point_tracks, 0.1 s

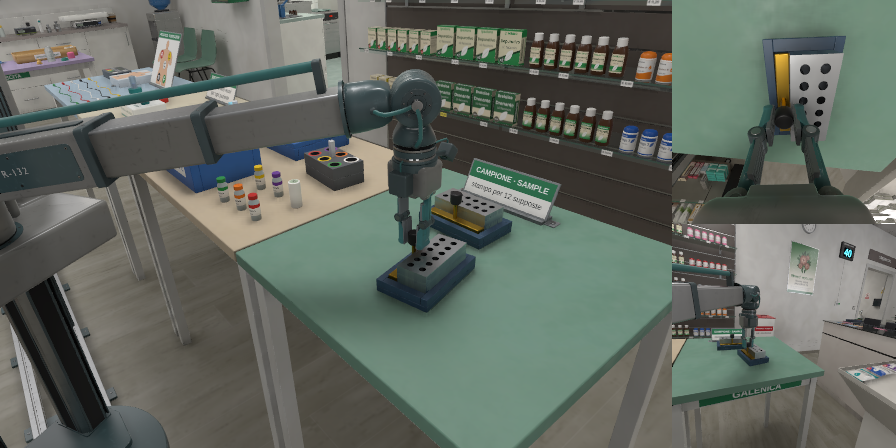R 129 20 787, 7 88 48, 74 27 -61, 21. Base. Camera 1340, -7 -88 -48
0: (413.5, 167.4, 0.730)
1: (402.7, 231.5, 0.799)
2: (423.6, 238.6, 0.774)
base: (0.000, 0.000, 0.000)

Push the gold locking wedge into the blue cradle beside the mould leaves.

0: (413.5, 167.4, 0.730)
1: (399.0, 230.2, 0.804)
2: (427.6, 240.0, 0.770)
